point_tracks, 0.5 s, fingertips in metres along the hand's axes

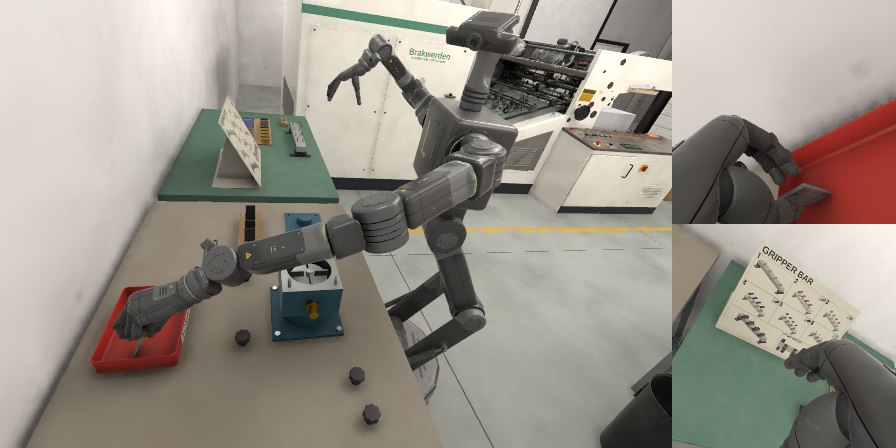R 34 -488 1268, -13 83 54, -99 -12 -5, 96, tips 15 -12 123, 21 106 124, 4 106 125, -13 107 122, -28 104 102. L -384 212 637, -45 82 36, 80 19 57, 17, tips 14 -31 125, 24 -63 126, 6 -62 125, -10 -40 65, -22 -40 57. Base. Camera 641, 13 -83 -54
0: (348.1, 65.7, 1.203)
1: (358.1, 101.1, 1.271)
2: (328.9, 97.0, 1.265)
3 thumb: (0.015, -0.012, 0.123)
4 index: (0.021, 0.106, 0.124)
5 middle: (0.004, 0.106, 0.125)
6 ring: (-0.013, 0.107, 0.122)
7 little: (-0.028, 0.104, 0.102)
10: (155.8, 284.9, 0.593)
11: (151.1, 330.4, 0.647)
12: (129.9, 330.3, 0.626)
13 thumb: (0.014, -0.031, 0.125)
14 index: (0.024, -0.063, 0.126)
15 middle: (0.006, -0.062, 0.125)
16 ring: (-0.010, -0.040, 0.065)
17 little: (-0.022, -0.040, 0.057)
base: (0.000, 0.000, 0.000)

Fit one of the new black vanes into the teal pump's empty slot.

0: (348.1, 65.7, 1.203)
1: (358.0, 101.1, 1.271)
2: (328.9, 97.0, 1.265)
10: (154.7, 279.5, 0.587)
11: (150.0, 325.8, 0.640)
12: (128.6, 325.6, 0.620)
13 thumb: (0.015, -0.031, 0.125)
17 little: (-0.021, -0.039, 0.060)
